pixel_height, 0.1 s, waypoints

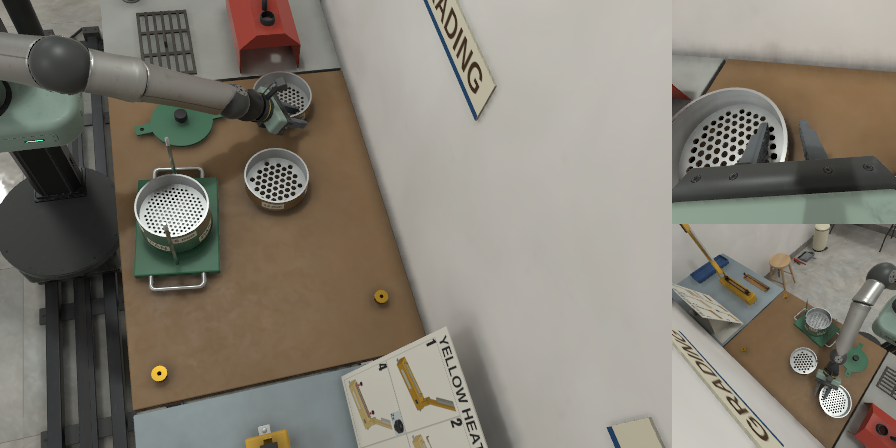R 48 1116 878, 68 63 37, 48 0 -88, 38. Base. Camera 1149, 12 88 46, 99 -13 0

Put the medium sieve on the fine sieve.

R297116033500500500462
